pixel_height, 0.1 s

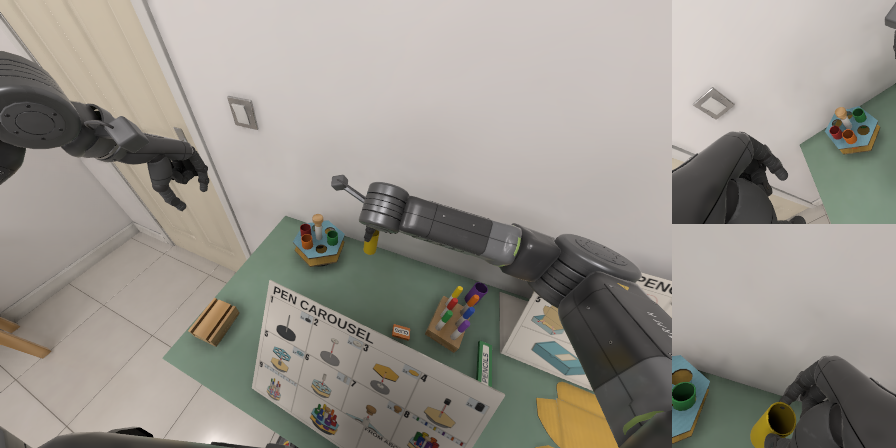R 94 461 414, -18 98 11, 59 2 81, 16, tips 15 25 124, 15 69 125, 7 45 63, -10 43 56, -22 42 51. L -268 287 353, 0 100 0, -34 0 -94, 25, tips 15 -19 124, 15 -75 125, 7 -43 74, -10 -40 66, -21 -39 59. Base. Head 5 46. Camera 688, 0 72 69, 100 0 0

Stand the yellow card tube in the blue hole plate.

R347227216501487501485t501511497i501489497m500500500r500500500l501500500 L191193401500500500501t500500500i500500500m500500499r500500499l501500500 B500500500 E500500
